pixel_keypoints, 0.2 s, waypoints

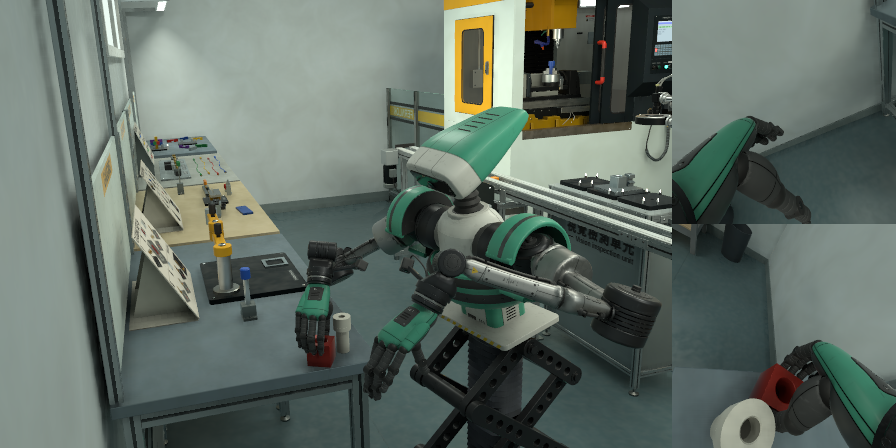R -33 283 1509, 4 96 27, -22 28 -94, 58, tips 15 11 124, 21 83 126, 4 84 125, -12 84 122, -27 85 110. L 108 271 1113, 5 96 26, 87 -17 46, 96, tips 15 12 123, 21 -106 124, 4 -106 125, -13 -107 122, -28 -104 102. Base. Camera 717, -5 -96 -26

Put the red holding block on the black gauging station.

R483610502488672496482689508t500499500i500488500m500488500r500488500l500490500 L558634500 B500500500
